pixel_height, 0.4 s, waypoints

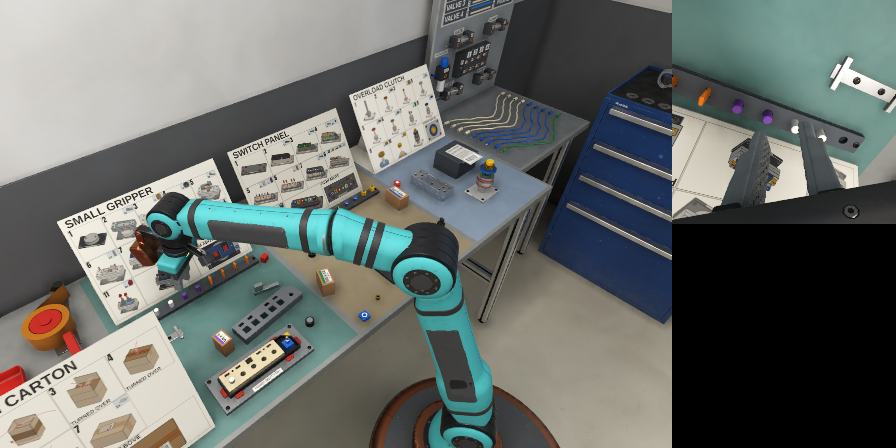R -386 857 736, -14 99 2, -21 -1 -98, 26. Base. Camera 975, 0 67 74, 100 0 0

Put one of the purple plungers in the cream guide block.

R179282073501483508500
